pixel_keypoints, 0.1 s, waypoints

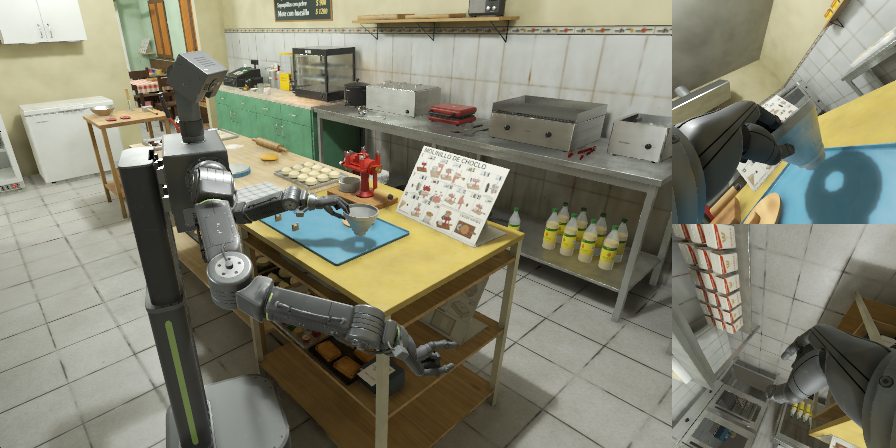R 236 274 919, 98 -10 15, 3 90 43, 27, tips 12 12 105, 12 66 106, 6 37 63, -8 34 55, -18 33 50. L 32 -27 1601, 69 68 27, -72 61 33, 0, tips 12 -35 104, 19 -47 105, 4 -47 105, -8 -35 48, -18 -35 43. Base. Camera 765, -3 -91 -42

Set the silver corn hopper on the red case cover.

R557710501613680499611709502t500501500i500499500m500500500r500500500l500500499 L485448497506485497510480497t503481491i498510496m500510496r500500500l500500500 B500500499
